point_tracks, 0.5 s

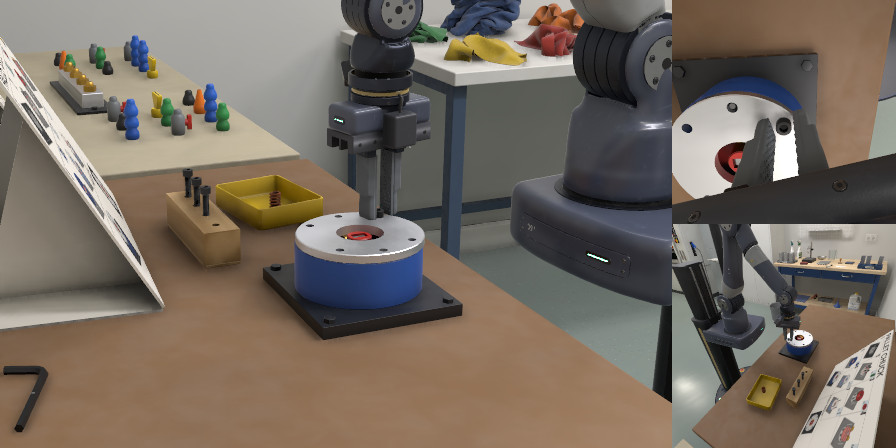R 47 -21 1231, 0 94 33, 79 -20 57, 19. Base. Camera 1329, 0 -95 -33
0: (379.0, 99.8, 1.191)
1: (363.6, 207.6, 1.220)
2: (390.4, 201.1, 1.242)
base: (0.000, 0.000, 0.000)

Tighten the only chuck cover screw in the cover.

0: (378.4, 99.9, 1.191)
1: (380.9, 209.9, 1.213)
2: (373.5, 199.1, 1.249)
